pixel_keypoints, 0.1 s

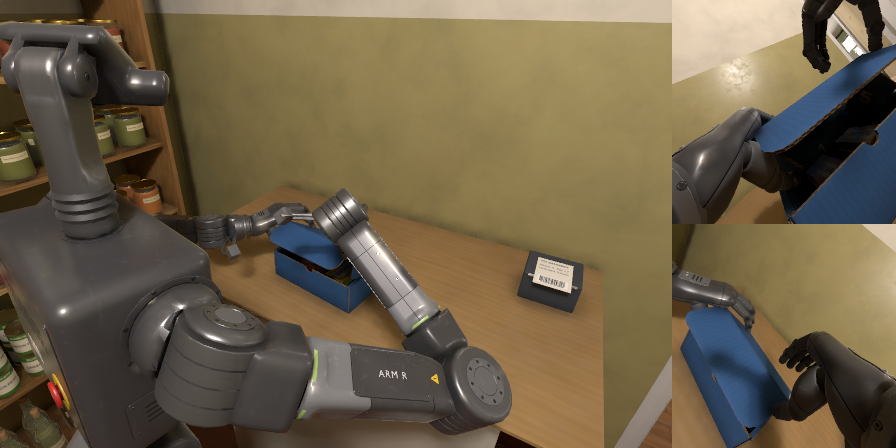R 12 30 829, 5 63 77, 8 -77 63, 56, tips 3 6 123, 21 77 126, 4 77 125, -13 78 121, -27 81 109. L -83 24 974, 71 41 58, -61 77 18, 50, tips 14 -13 125, 21 -77 126, 4 -78 125, -13 -78 121, -27 -80 109. Base. Camera 1469, 1 -87 -49

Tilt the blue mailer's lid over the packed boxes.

R492463515493536516497504506t514515501i500499499m500500500r500500500l500500500 L429482499460527499474499500t503500500i500502500m500500501r500500500l500500500 B500500500
